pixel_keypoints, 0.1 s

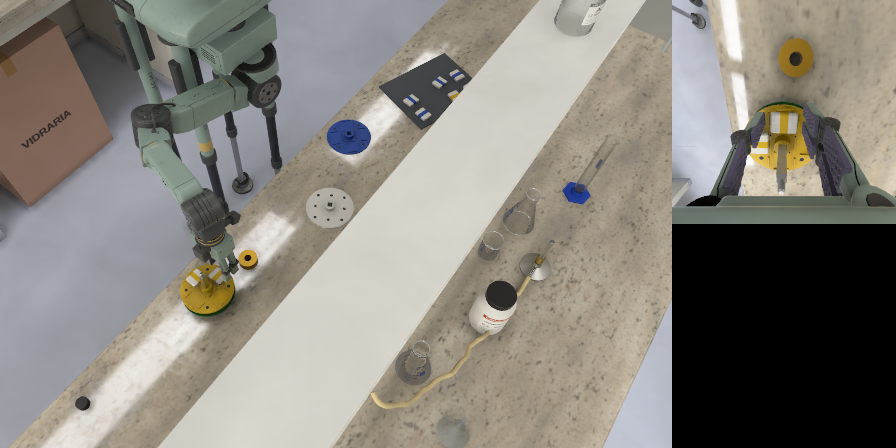R -278 99 1386, -2 52 86, 81 51 -29, 48. Base. Camera 2219, 2 -52 -86

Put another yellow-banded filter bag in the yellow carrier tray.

R393500506389528506410549506
